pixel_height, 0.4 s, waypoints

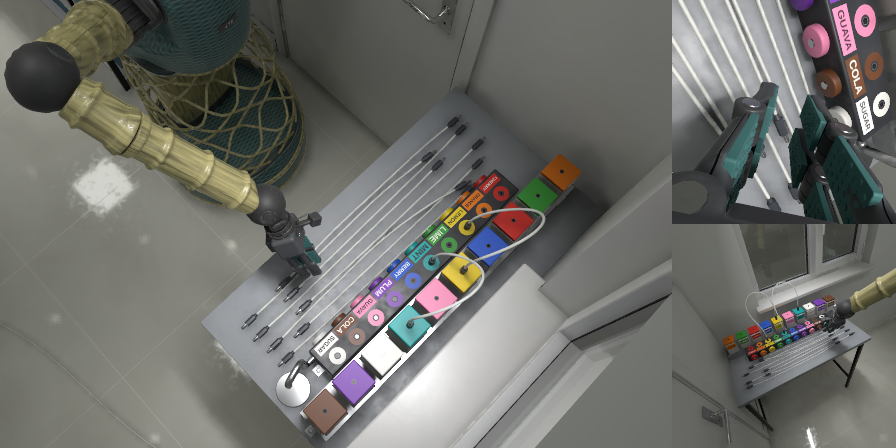R -99 1490 395, 34 88 -33, 4 -37 -93, 22. Base. Camera 1630, -2 95 32, 100 2 0

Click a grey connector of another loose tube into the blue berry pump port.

R288263106510461525500 B500500500
